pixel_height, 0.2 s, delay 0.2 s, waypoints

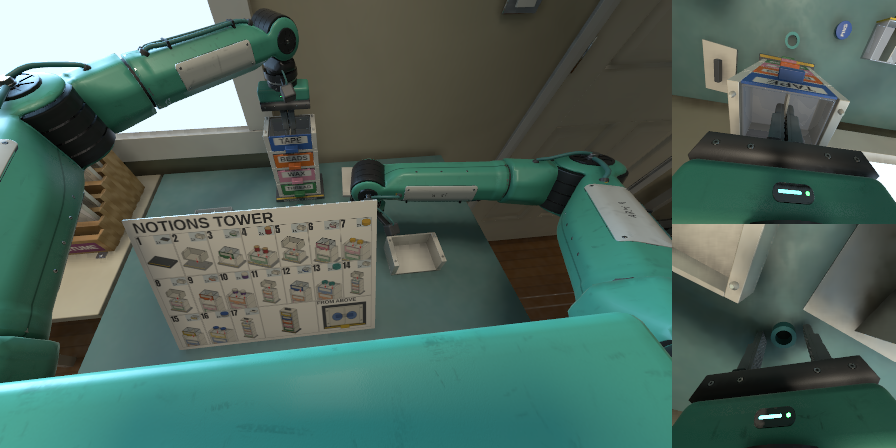R 66 570 367, 0 100 0, -70 0 -71, 56. L -116 380 562, 0 100 -1, -99 0 -11, 2. Base. Head -6 54. Camera 586, 0 81 58, 100 0 0

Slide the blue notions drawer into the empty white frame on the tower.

R359235017500500500476 L290132206500500500514 B501501500 E500500
